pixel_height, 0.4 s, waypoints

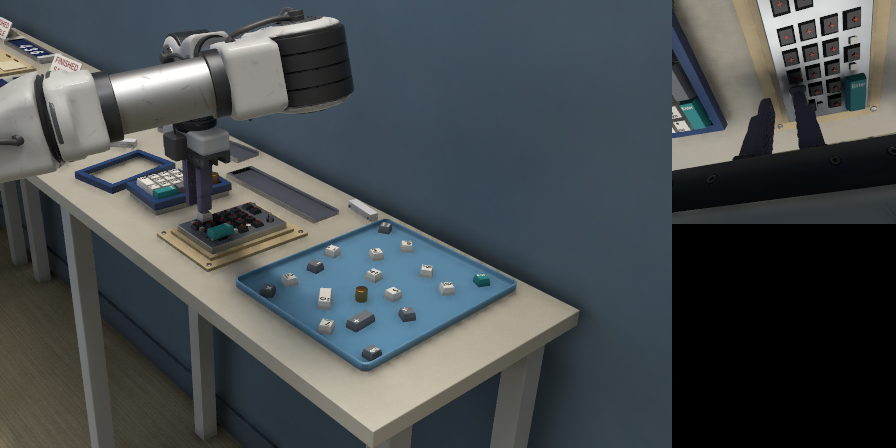R -191 539 1138, 0 100 -1, 66 -1 -75, 21. Base. Camera 593, 1 45 89, 100 -3 0

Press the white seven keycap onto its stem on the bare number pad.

R214199073500491500500 B500500500
